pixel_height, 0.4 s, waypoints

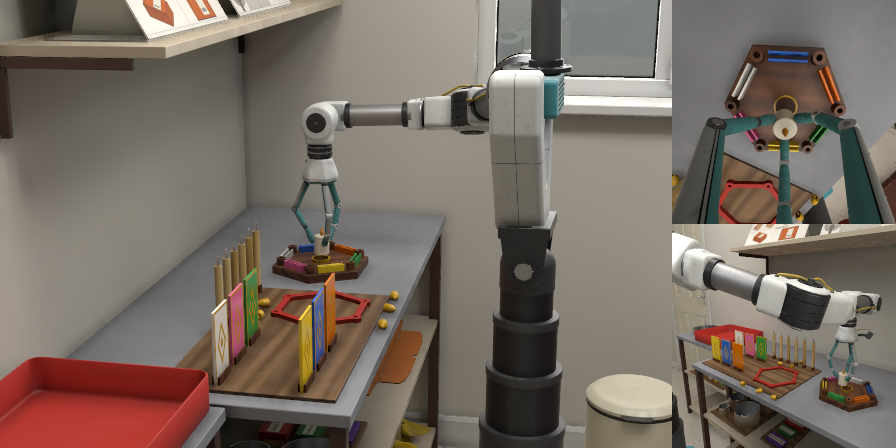R -43 714 2438, 0 100 -1, 98 0 -20, 30, tips 0 -20 198, 19 12 199, -18 11 199. Base. Camera 793, 0 27 96, 100 1 0

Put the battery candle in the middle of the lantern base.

R319240071501500500485t500518494i475485490m525486490 B500500500
